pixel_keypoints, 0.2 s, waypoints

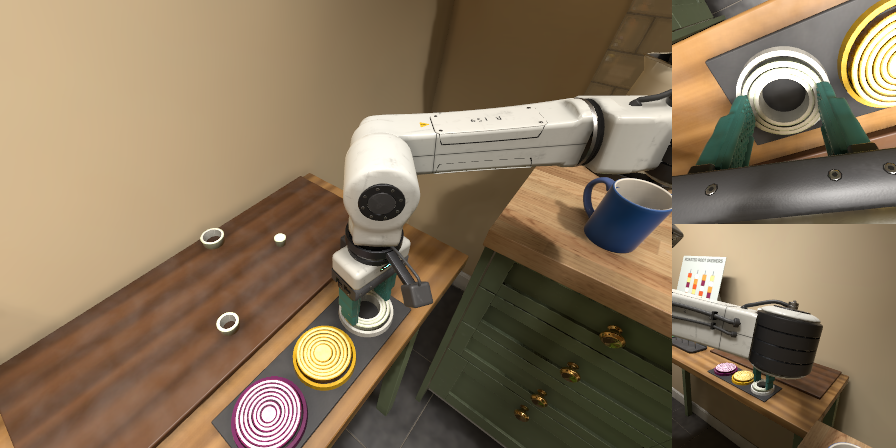R 46 117 499, 0 72 69, -78 43 -45, 56. Base. Camera 463, 0 -72 -69

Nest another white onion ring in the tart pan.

R535527488 B500500500
